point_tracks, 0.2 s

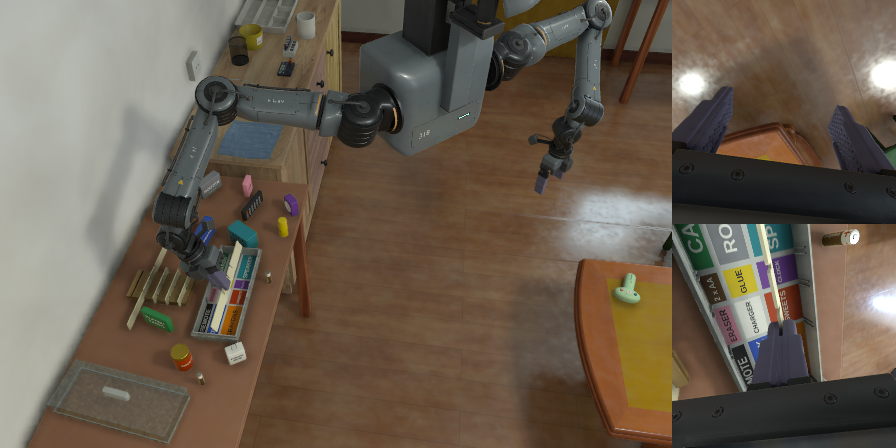R -287 154 1534, 44 64 63, 89 -22 -40, 1. L 684 -136 1921, 2 67 74, 75 -50 43, 94. Base. Camera 1974, -2 -67 -74
0: (195.4, 254.5, 1.459)
1: (219.4, 283.7, 1.539)
2: (226.2, 282.3, 1.530)
10: (557.8, 152.4, 1.832)
11: (558.7, 172.5, 1.946)
12: (537.4, 189.2, 1.896)
base: (0.000, 0.000, 0.000)

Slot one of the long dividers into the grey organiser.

0: (195.1, 255.7, 1.465)
1: (219.2, 284.7, 1.544)
2: (225.5, 283.4, 1.536)
